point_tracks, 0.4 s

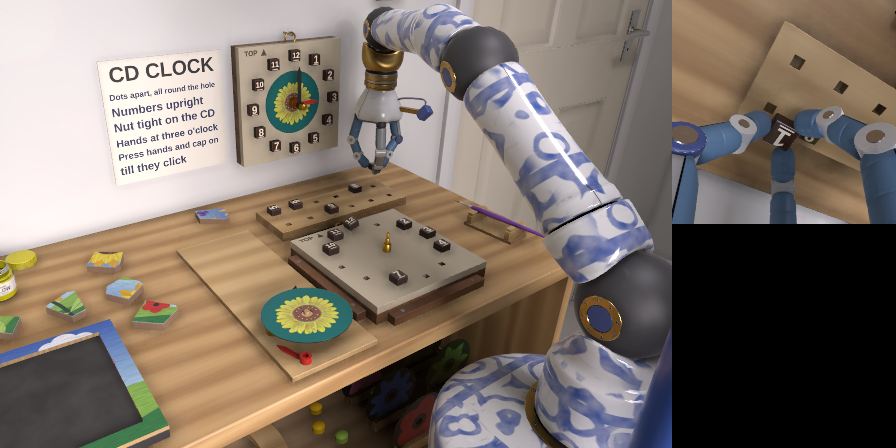R 76 -119 1137, -4 88 46, -82 24 -52, 21, tips 0 -19 146, 16 8 146, -17 9 146. Base. Camera 489, 3 -89 -46
0: (378.2, 101.5, 1.081)
1: (381.8, 159.9, 1.148)
2: (365.5, 163.8, 1.127)
3: (0.000, -0.019, 0.146)
4: (0.016, 0.008, 0.146)
5: (-0.017, 0.009, 0.146)
base: (0.000, 0.000, 0.000)

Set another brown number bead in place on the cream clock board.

0: (380.8, 105.3, 0.984)
1: (381.4, 170.0, 1.046)
2: (370.2, 172.8, 1.032)
3: (0.000, -0.018, 0.145)
4: (0.012, 0.006, 0.144)
5: (-0.012, 0.007, 0.144)
